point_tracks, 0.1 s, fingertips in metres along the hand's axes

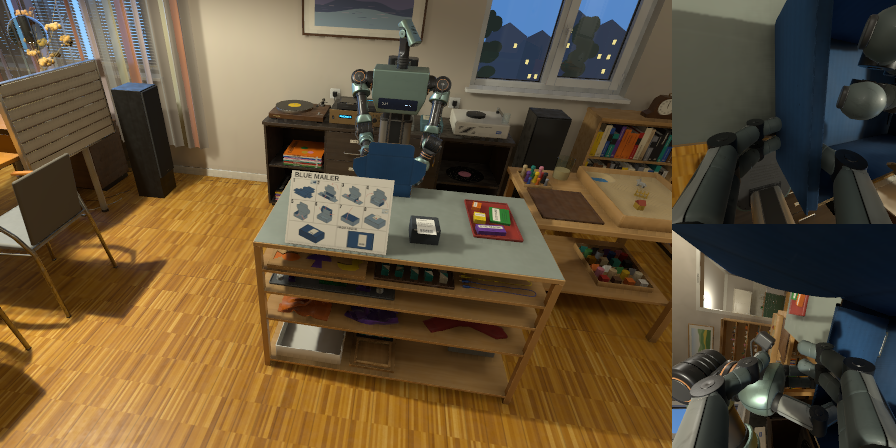R 382 -276 1989, 95 31 -10, -26 90 35, 30, tips 0 -24 146, 12 23 147, -12 23 147. L 396 -220 2081, -41 81 43, -90 -42 -7, 7, tips 0 14 145, 12 -10 146, -12 -10 145. Base. Camera 1754, 3 -84 -54
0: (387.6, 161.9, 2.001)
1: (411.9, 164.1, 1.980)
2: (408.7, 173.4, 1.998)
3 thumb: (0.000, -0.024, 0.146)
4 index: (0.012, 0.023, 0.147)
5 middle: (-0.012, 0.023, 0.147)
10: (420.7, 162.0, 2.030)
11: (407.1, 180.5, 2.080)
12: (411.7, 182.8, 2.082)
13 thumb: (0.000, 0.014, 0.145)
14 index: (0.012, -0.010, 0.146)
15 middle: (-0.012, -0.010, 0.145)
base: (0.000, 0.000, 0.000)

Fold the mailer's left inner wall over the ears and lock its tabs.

0: (387.2, 164.7, 2.005)
1: (411.4, 166.6, 1.988)
2: (408.3, 175.9, 2.005)
10: (420.8, 162.3, 2.031)
11: (407.7, 181.2, 2.081)
12: (411.1, 182.8, 2.083)
13 thumb: (0.000, 0.009, 0.143)
14 index: (0.012, -0.008, 0.145)
15 middle: (-0.012, -0.006, 0.144)
